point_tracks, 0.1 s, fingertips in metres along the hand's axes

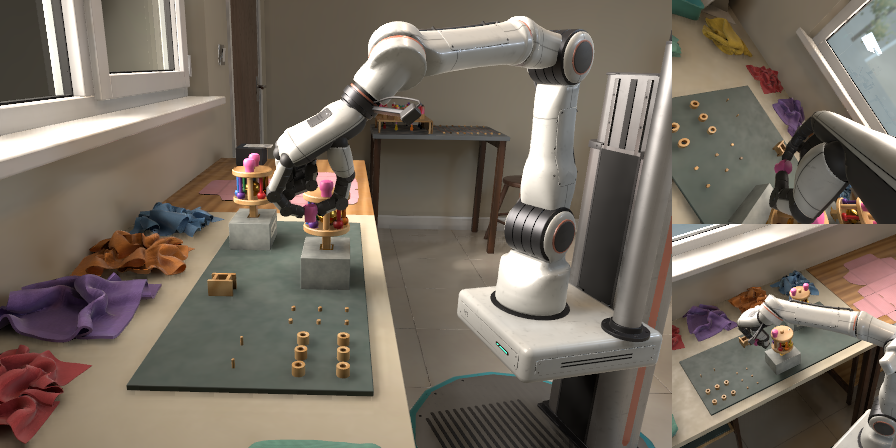R -46 -14 869, -7 87 49, -96 7 -26, 9, tips 24 44 154, 26 85 157, 9 64 90, -14 60 80, -31 60 72. Base. Camera 410, 1 -95 -30
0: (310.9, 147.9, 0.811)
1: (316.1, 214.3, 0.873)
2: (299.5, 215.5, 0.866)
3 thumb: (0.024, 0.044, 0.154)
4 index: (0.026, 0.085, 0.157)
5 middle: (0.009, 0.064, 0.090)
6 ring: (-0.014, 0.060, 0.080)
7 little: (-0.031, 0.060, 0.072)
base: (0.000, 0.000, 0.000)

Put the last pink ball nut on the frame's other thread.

0: (315.6, 119.3, 0.816)
1: (316.1, 187.6, 0.877)
2: (305.1, 188.7, 0.869)
3 thumb: (0.025, 0.050, 0.152)
4 index: (0.027, 0.079, 0.154)
6 ring: (-0.015, 0.060, 0.080)
